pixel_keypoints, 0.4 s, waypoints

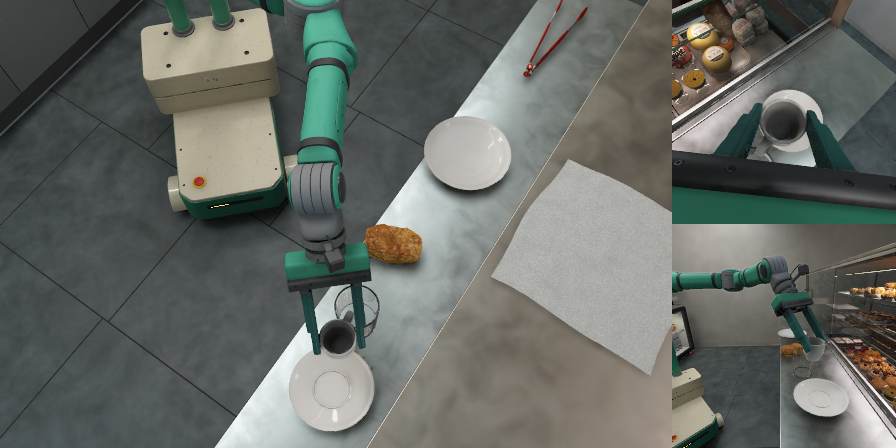R 5 195 1060, 12 90 41, -99 14 -1, 62. Camera 2099, -4 -43 -90

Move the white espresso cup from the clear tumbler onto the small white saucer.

R482639529518717530474734526
